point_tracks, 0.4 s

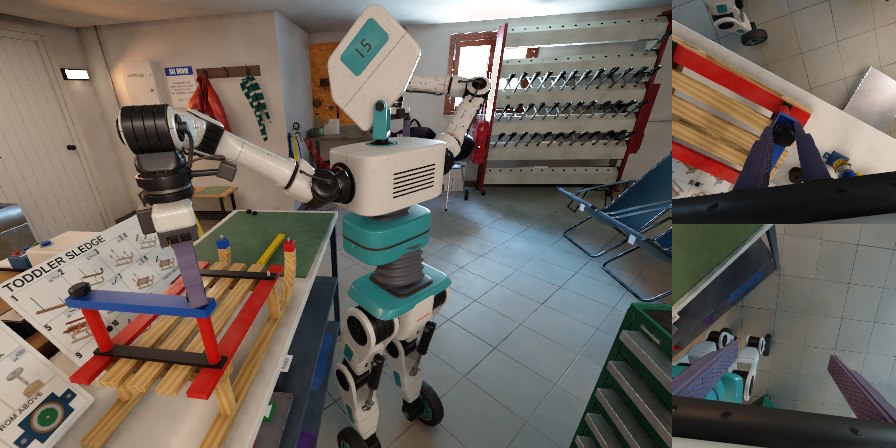R 244 -322 1298, 4 92 40, 82 -26 51, 128. L -229 113 503, 4 92 40, 46 34 -82, 29. Base. Camera 602, -4 -92 -40
0: (393.4, 117.3, 1.250)
1: (379.4, 149.5, 1.260)
2: (404.6, 144.8, 1.336)
10: (177.6, 225.0, 0.455)
11: (197.0, 299.6, 0.483)
12: (194.3, 284.2, 0.523)
base: (0.000, 0.000, 0.000)

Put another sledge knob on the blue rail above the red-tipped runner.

10: (178.1, 228.4, 0.458)
11: (196.5, 297.6, 0.497)
12: (195.4, 291.2, 0.514)
